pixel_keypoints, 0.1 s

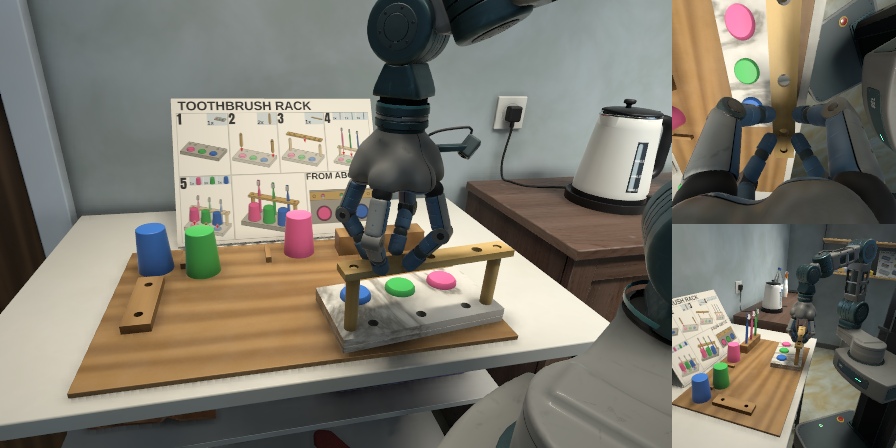R 68 38 541, -3 92 40, -44 34 -83, 36, tips 0 -28 155, 27 0 155, 0 27 155, -28 0 155. Base. Camera 1147, 3 -92 -40

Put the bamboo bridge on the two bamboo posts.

R560411503557538492546557515t500517492i472500485m500472485r527500485 B500500500
